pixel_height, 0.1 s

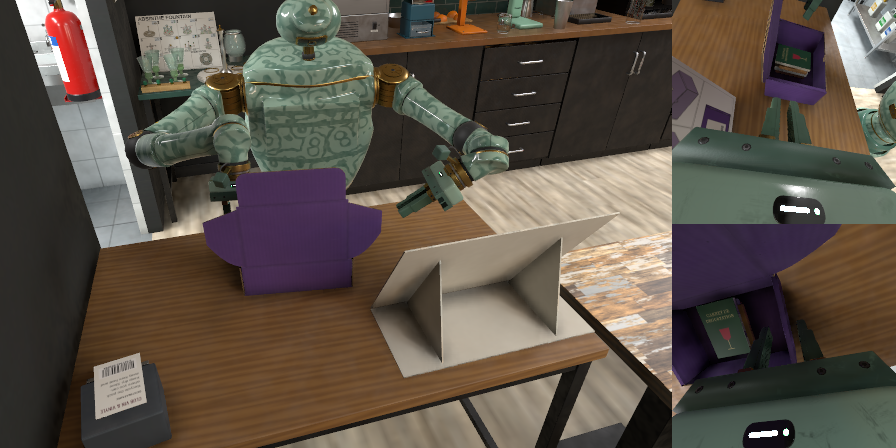R -222 609 905, 3 96 -27, -99 0 -10, 36. L 142 558 903, -82 57 -6, -10 -2 100, 11. Base. Camera 739, -1 55 83, 100 1 0

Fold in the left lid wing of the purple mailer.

R241242090500500500503 L403208181 B500500500
